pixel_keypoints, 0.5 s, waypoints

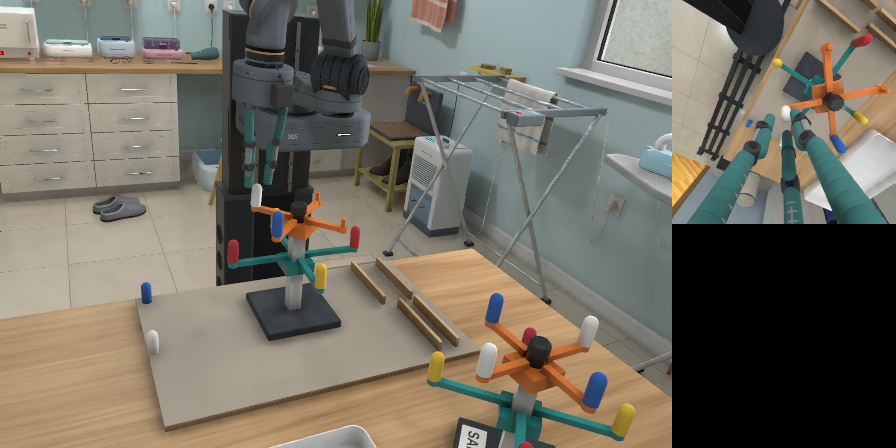R -145 -87 1013, -13 90 42, 98 6 18, 29. Base. Camera 1467, 9 -90 -43

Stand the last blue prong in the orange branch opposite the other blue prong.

R368331486352428490380432484 B500500500
